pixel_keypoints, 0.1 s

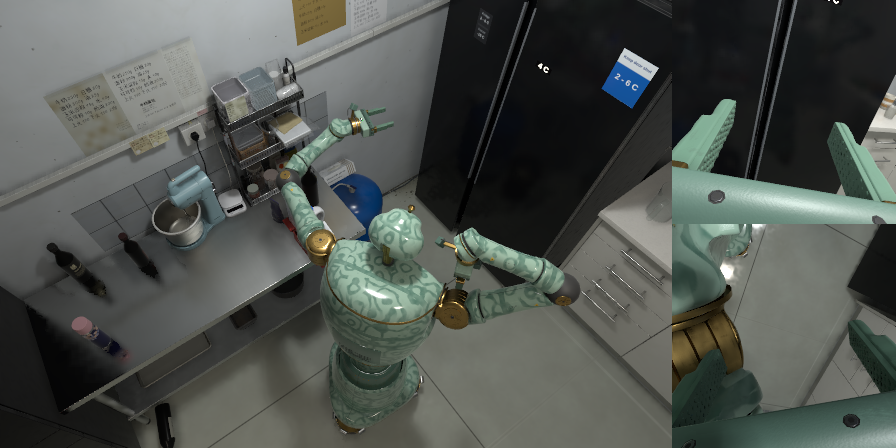R 396 144 1438, 15 42 89, 32 -88 36, 100. L 202 -428 1844, 95 -29 14, 32 79 -53, 76. Base. Camera 1771, -3 -55 -84

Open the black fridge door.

R629547500 L521351500 B527502473
